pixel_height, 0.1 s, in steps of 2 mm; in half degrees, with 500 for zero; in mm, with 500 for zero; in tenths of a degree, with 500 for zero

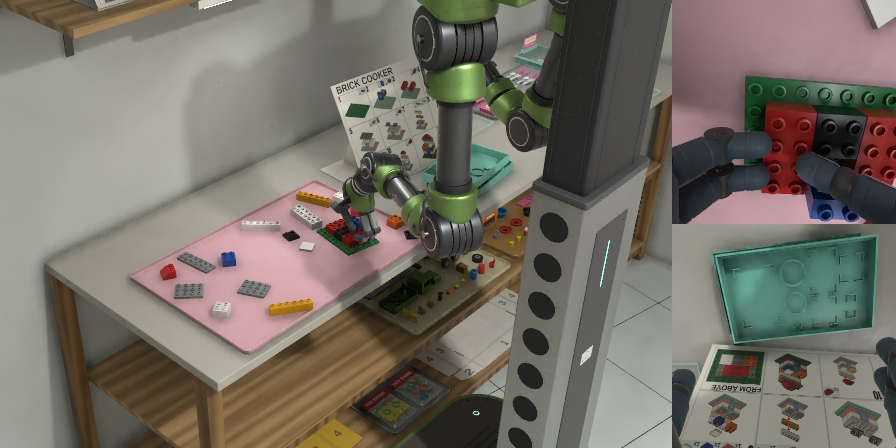R 353 1036 2295, 0 100 0, -61 0 -79, 126, tips 0 -75 146, 12 74 147, -12 74 147. L 65 1227 1914, -2 100 3, -60 -4 80, 15, tips 0 16 127, 12 -16 129, -12 -16 129. Base. Camera 2034, 1 53 85, 100 -1 0

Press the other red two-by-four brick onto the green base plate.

R463098499500500500500i500500500m500500500 L356238400498500499485t500496499i500504500m500504500 B500500500
